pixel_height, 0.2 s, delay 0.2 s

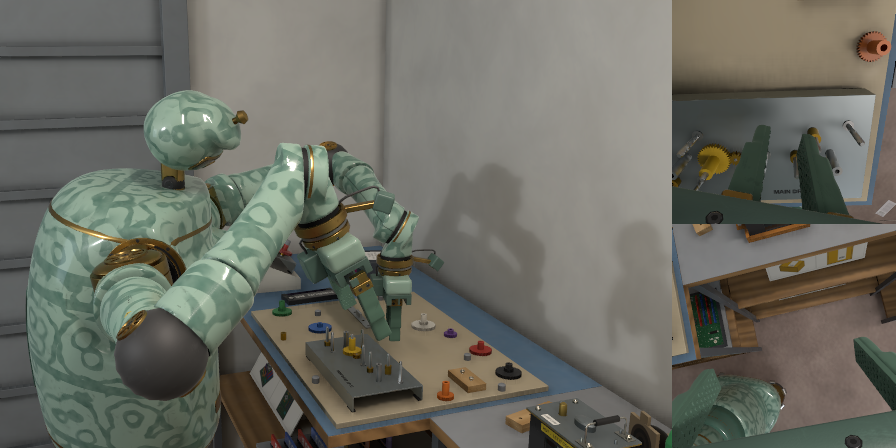R 37 364 978, 39 91 14, 34 0 -94, 110. L 112 564 1414, 0 100 0, 9 0 -100, 24. Base. Camera 680, 0 24 97, 100 0 0

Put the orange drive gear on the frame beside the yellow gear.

R362312316500500500500 L433351098500500499500 B500500500
